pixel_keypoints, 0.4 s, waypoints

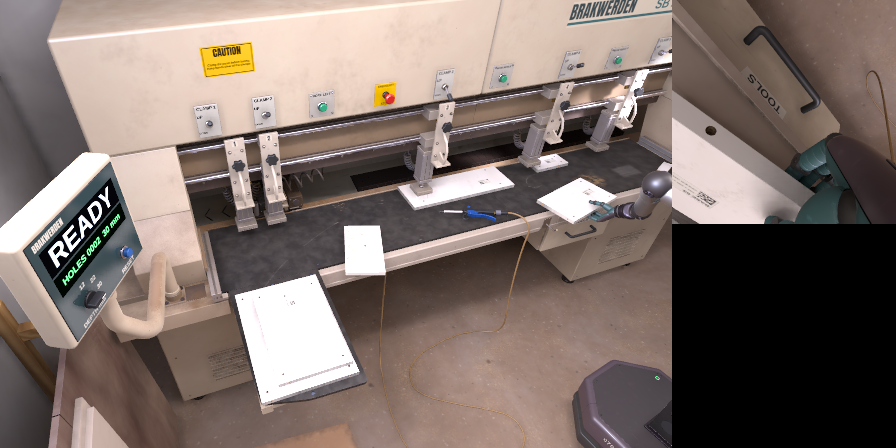R 1208 -90 2167, -55 -55 63, 0 76 65, 12, tips 15 33 124, 21 60 125, 4 61 125, -12 60 122, -28 60 110. Base. Camera 1327, 0 -77 -64

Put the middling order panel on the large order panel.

R777489495758460487755464484t504532485i499482493m500492496r500495498l501496499
